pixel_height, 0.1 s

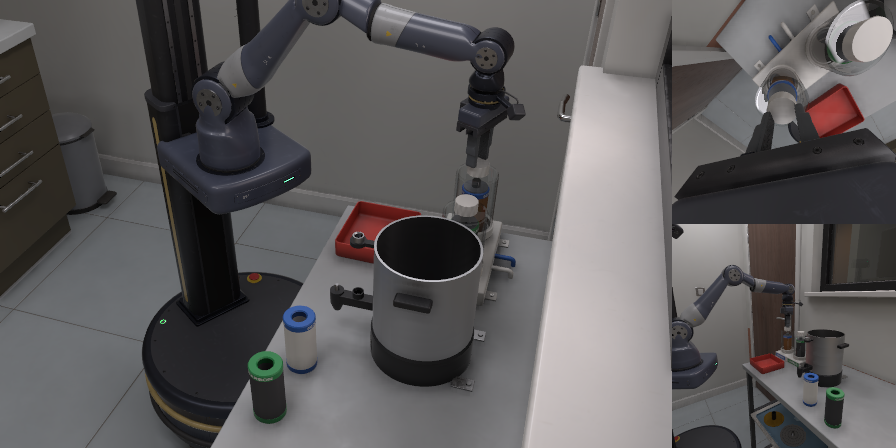R 273 736 1241, -1 100 1, -67 -1 -75, 32. Base. Camera 957, -1 59 81, 100 1 0

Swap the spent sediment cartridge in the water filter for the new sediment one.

R479156222499508499524 B500500500
